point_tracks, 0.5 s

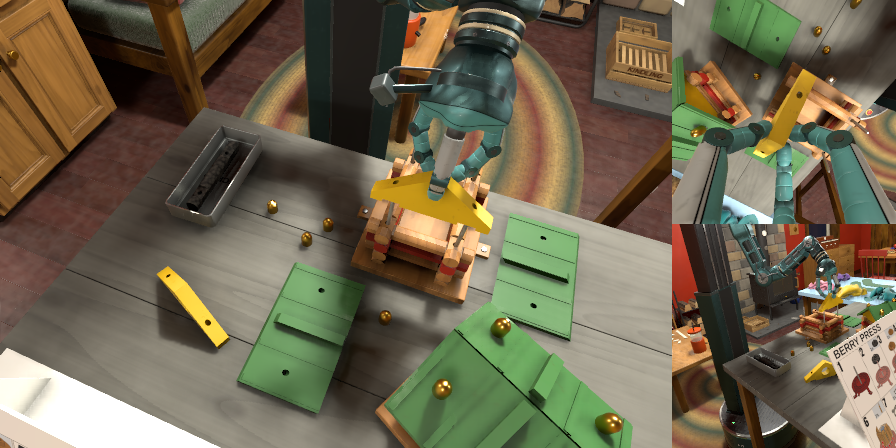R 127 -58 512, -7 66 75, 36 -69 63, 18, tips 0 -24 153, 12 7 149, -12 7 149. Base. Camera 590, 2 -57 -82
0: (470.4, 85.9, 0.422)
1: (436.8, 184.9, 0.500)
2: (443.2, 165.6, 0.524)
3: (0.000, -0.024, 0.153)
4: (0.012, 0.007, 0.149)
5: (-0.012, 0.007, 0.149)
base: (0.000, 0.000, 0.000)

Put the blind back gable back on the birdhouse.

0: (469.1, 95.9, 0.423)
1: (437.4, 185.6, 0.511)
2: (441.4, 173.0, 0.525)
3: (0.000, -0.006, 0.145)
4: (0.004, -0.001, 0.143)
5: (-0.004, -0.001, 0.143)
